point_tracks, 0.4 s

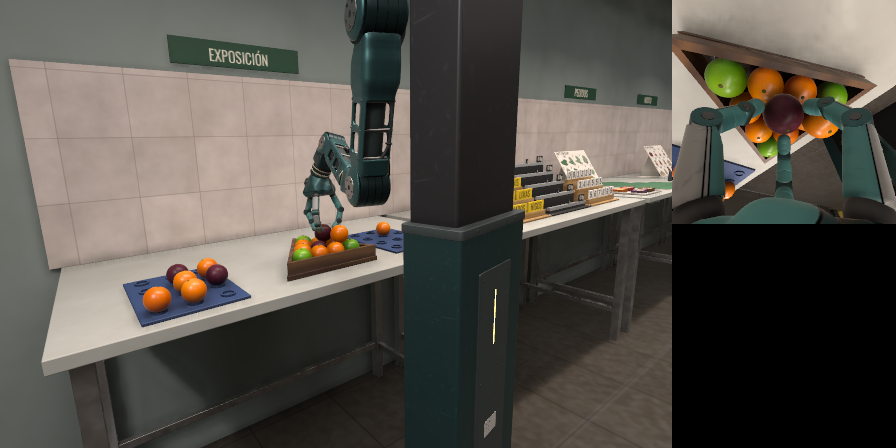R -39 7 1123, 10 99 7, 72 -2 -69, 53, tips 0 -35 152, 30 17 152, -30 17 152. Base. Camera 323, -4 -98 -19
0: (318.0, 185.6, 1.115)
1: (313.7, 225.5, 1.148)
2: (330.6, 225.1, 1.098)
3: (0.000, -0.035, 0.152)
4: (0.030, 0.017, 0.152)
5: (-0.030, 0.017, 0.152)
base: (0.000, 0.000, 0.000)

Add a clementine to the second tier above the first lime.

0: (330.2, 169.5, 1.147)
1: (324.7, 208.4, 1.189)
2: (342.2, 208.1, 1.128)
3: (0.000, -0.039, 0.152)
4: (0.034, 0.019, 0.152)
5: (-0.034, 0.020, 0.152)
